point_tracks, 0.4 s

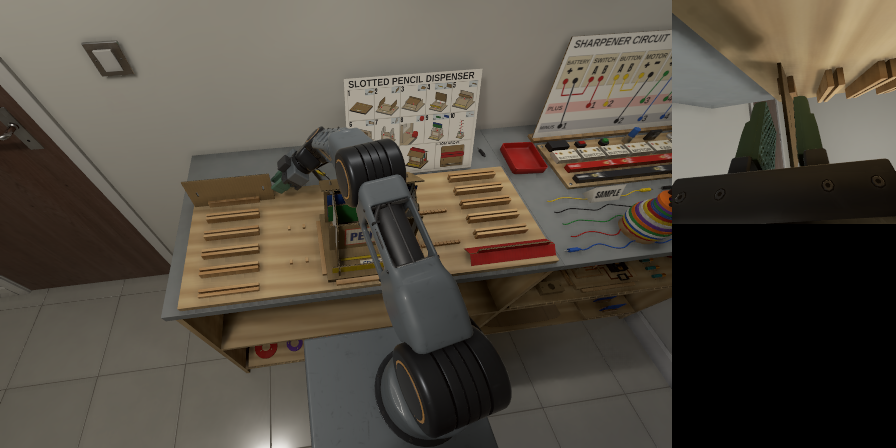R -168 -116 904, -70 48 53, 13 81 -57, 20. Base. Head -8 55. Camera 753, 0 -57 -82
0: (304.2, 159.3, 0.841)
1: (277.6, 178.4, 0.915)
2: (277.9, 188.5, 0.893)
base: (0.000, 0.000, 0.000)
head: (-0.141, 0.959)

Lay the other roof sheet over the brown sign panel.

0: (297.7, 160.9, 0.842)
1: (271.6, 182.4, 0.911)
2: (271.7, 187.4, 0.900)
head: (-0.142, 0.959)
